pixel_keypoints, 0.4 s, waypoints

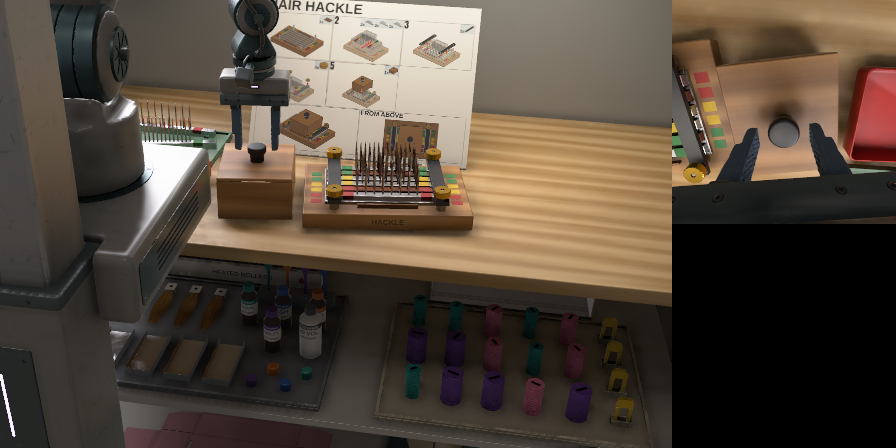R -133 -139 1467, -2 87 49, -100 -3 1, 50. Base. Camera 716, 2 -87 -49

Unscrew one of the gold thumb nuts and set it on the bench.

R419255491436366482406352501 B500500500
